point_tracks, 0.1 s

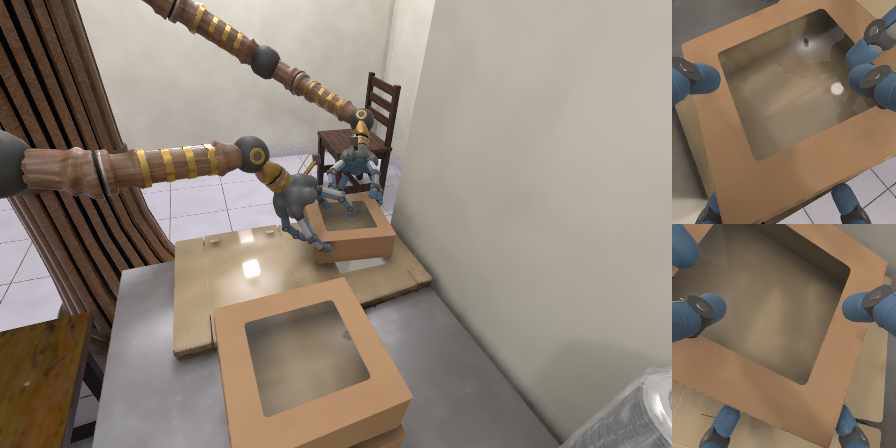R -27 1 900, 57 55 61, 3 73 -68, 137, tips 0 -77 179, 77 0 179, 0 79 179, -80 1 179. L 59 -75 1020, -10 95 -28, -82 -24 -52, 150, tips 0 83 178, 83 0 179, 0 -86 178, -85 -1 179. Camera 661, 6 -81 -59
0: (296.8, 197.1, 0.826)
1: (324.8, 203.4, 0.953)
2: (325.3, 245.5, 0.846)
3: (0.000, -0.077, 0.179)
4: (0.077, 0.000, 0.179)
5: (0.000, 0.079, 0.179)
6: (-0.080, 0.001, 0.179)
10: (357.0, 164.0, 1.053)
11: (331.2, 191.1, 0.976)
12: (374.7, 206.2, 1.064)
13: (0.000, 0.083, 0.178)
14: (0.083, 0.000, 0.179)
15: (0.000, -0.086, 0.178)
16: (-0.085, -0.001, 0.179)

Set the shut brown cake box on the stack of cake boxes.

0: (295.6, 186.1, 0.796)
1: (324.9, 195.6, 0.917)
2: (325.3, 233.8, 0.822)
4: (0.078, 0.000, 0.179)
5: (0.001, 0.074, 0.178)
6: (-0.074, -0.004, 0.179)
10: (357.5, 154.9, 1.022)
11: (332.9, 182.4, 0.948)
12: (373.7, 197.8, 1.028)
13: (0.000, 0.084, 0.178)
15: (0.000, -0.078, 0.179)
16: (-0.082, 0.002, 0.179)
